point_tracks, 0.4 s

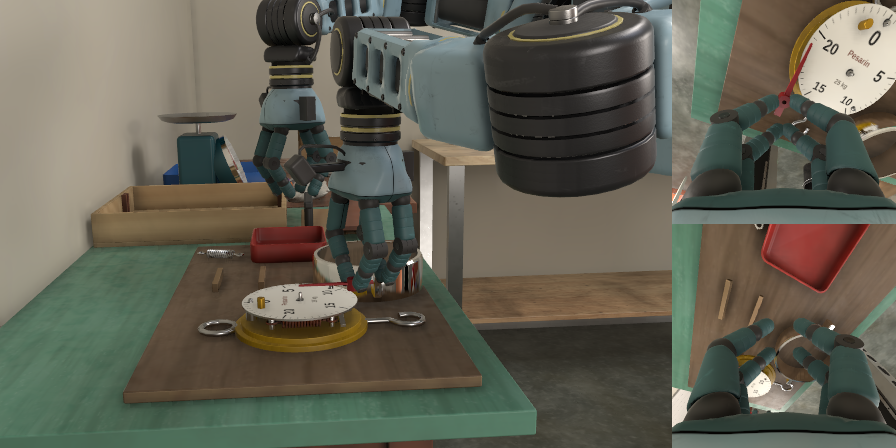R -57 -53 995, 2 98 20, 86 -12 50, 19, tips 19 -18 131, 19 18 131, -19 18 131, -19 -18 131. L 34 50 737, 1 98 21, -49 -18 85, 8, tips 19 12 131, 19 -12 130, -19 -6 130, -19 4 131. Base. Camera 290, -2 -98 -21
0: (291.0, 96.8, 0.971)
1: (281.2, 186.2, 0.985)
2: (306.4, 183.5, 1.005)
3: (0.019, -0.018, 0.131)
4: (0.019, 0.018, 0.131)
5: (-0.019, 0.018, 0.131)
6: (-0.019, -0.018, 0.131)
10: (369.2, 155.2, 0.712)
11: (361.6, 268.7, 0.749)
12: (375.8, 275.2, 0.725)
13: (0.019, 0.012, 0.131)
14: (0.019, -0.012, 0.130)
15: (-0.019, -0.006, 0.130)
16: (-0.019, 0.004, 0.131)
base: (0.000, 0.000, 0.000)

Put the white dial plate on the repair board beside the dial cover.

0: (287.2, 104.2, 0.923)
1: (278.9, 197.7, 0.939)
2: (301.5, 195.1, 0.956)
3: (0.019, -0.014, 0.130)
4: (0.019, 0.013, 0.130)
5: (-0.019, 0.012, 0.130)
6: (-0.019, -0.012, 0.130)
10: (424.6, 202.0, 0.668)
11: (417.3, 321.6, 0.701)
12: (429.7, 327.6, 0.684)
13: (0.019, 0.004, 0.127)
14: (0.019, 0.001, 0.125)
15: (-0.019, 0.005, 0.124)
16: (-0.019, -0.009, 0.124)
